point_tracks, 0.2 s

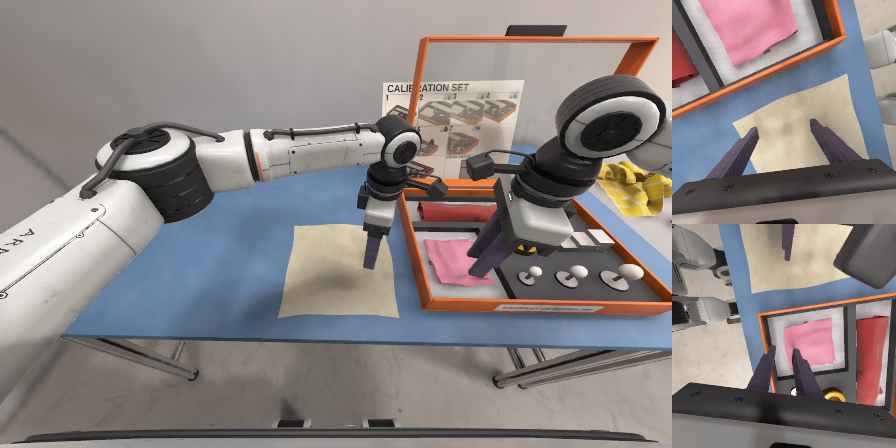R 259 69 410, 0 66 75, 31 -71 63, 30. L 87 50 527, 0 67 74, -27 72 -65, 95. Base. Head 0 48. Camera 471, 0 -67 -74
0: (515.4, 215.4, 0.320)
1: (477.4, 272.2, 0.394)
2: (475.0, 249.6, 0.426)
10: (379.6, 207.5, 0.438)
11: (367.9, 264.7, 0.490)
12: (375.8, 226.6, 0.564)
base: (0.000, 0.000, 0.000)
head: (-0.001, 0.836)

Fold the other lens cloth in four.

0: (497.1, 221.3, 0.318)
1: (459.6, 277.0, 0.392)
2: (462.9, 255.5, 0.422)
10: (372.5, 201.1, 0.443)
11: (358.7, 255.7, 0.500)
12: (373.1, 223.5, 0.564)
